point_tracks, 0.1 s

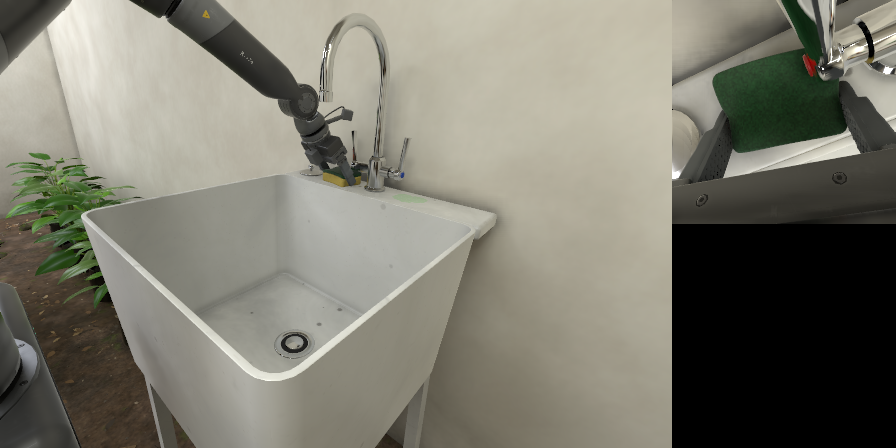R 8 -126 845, 41 64 65, 63 32 -71, 86. Camera 529, 4 -93 -38
0: (318.0, 138.4, 0.766)
1: (325.8, 171.2, 0.882)
2: (351.4, 179.9, 0.807)

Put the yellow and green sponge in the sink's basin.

0: (310.8, 139.8, 0.741)
1: (319.8, 173.4, 0.857)
2: (345.5, 182.5, 0.782)
